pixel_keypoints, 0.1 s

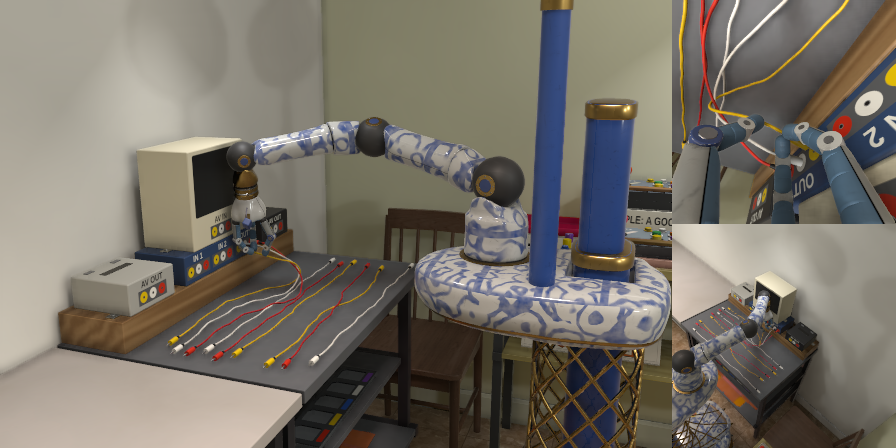R -212 63 1818, 5 89 44, -90 -15 40, 17, tips 0 -34 147, 8 2 145, -7 2 145. Base. Camera 608, -2 -97 -25

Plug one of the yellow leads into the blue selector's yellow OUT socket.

R412472500421536502413533498t500500499i492499497m507500497 B500500500
